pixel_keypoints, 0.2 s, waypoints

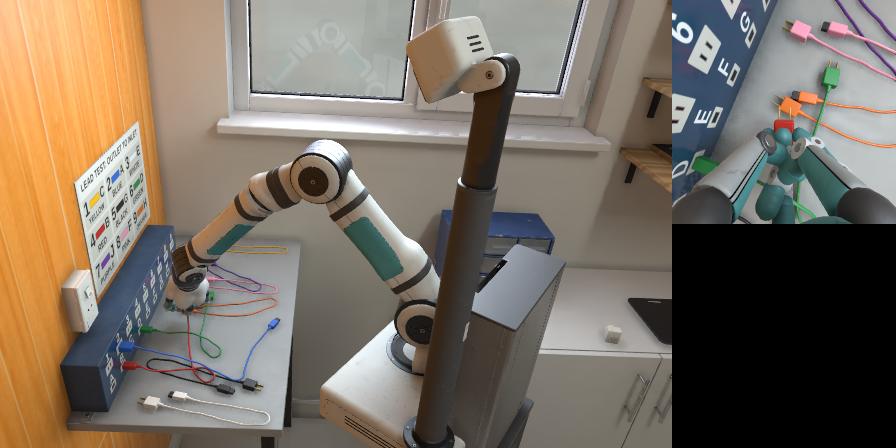R -396 211 1415, -27 49 83, 76 63 -13, 17, tips 0 24 109, -23 9 81, 12 11 144, 4 -8 128, -16 -8 145. Base. Camera 944, 5 -88 -48

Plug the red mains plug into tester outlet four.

R361579495346599490355609494t500504491i503498512m483487486r505496494l518512487 B500500500
